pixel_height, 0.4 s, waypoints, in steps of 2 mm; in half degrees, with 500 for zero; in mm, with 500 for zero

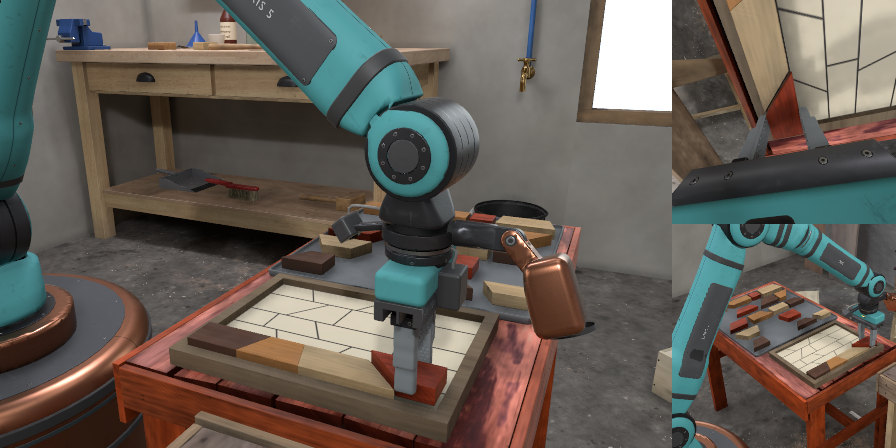R 77 318 520, 0 100 0, 43 0 90, 42. Camera 926, 0 30 95, 100 1 0

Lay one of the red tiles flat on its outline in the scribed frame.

R411377298500500500490
